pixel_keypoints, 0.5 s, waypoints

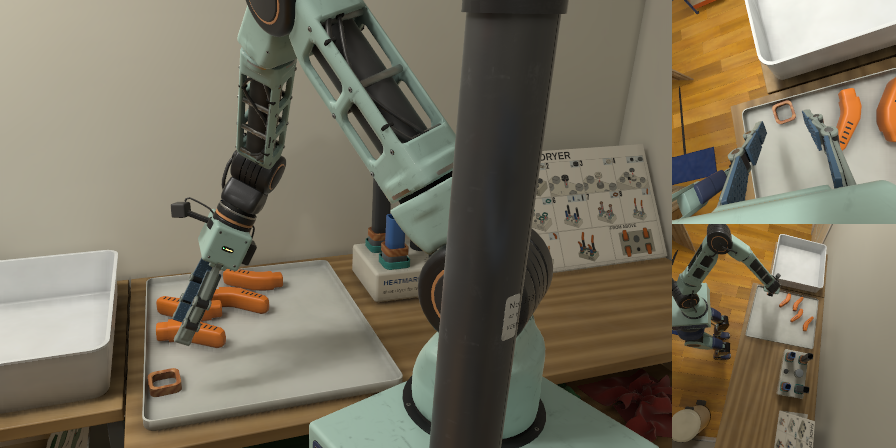R -246 158 955, -45 88 16, -28 -31 91, 66. Base. Camera 608, 1 -94 -35

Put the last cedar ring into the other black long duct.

R361587500331702499325662496 B500500500
